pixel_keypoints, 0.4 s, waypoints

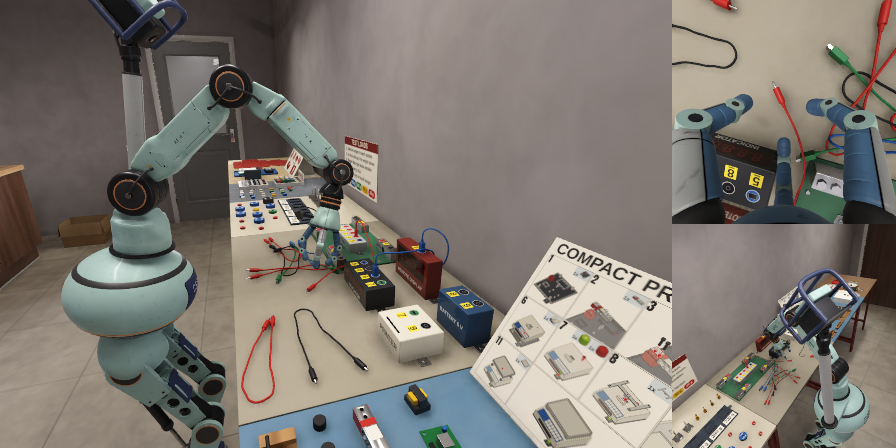R -54 100 990, -24 97 4, -1 -4 100, 65, tips 0 -48 147, 32 19 147, -32 18 147. Base. Camera 499, -1 -94 -33

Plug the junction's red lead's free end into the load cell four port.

R495494529479550526486554494t500519500i490494500m511494500
